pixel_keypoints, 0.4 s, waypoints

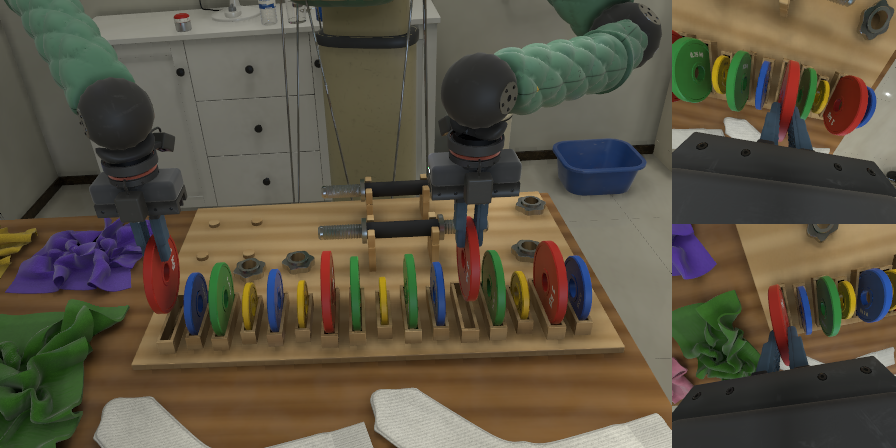R -256 39 826, 7 84 54, 100 -5 -5, 12. L 184 17 801, 7 84 54, 100 -5 -5, 12. Camera 613, -7 -84 -54

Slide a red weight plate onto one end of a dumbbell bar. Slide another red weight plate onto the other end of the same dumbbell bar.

R338377605349481597362481598 L646300559648418554634419553
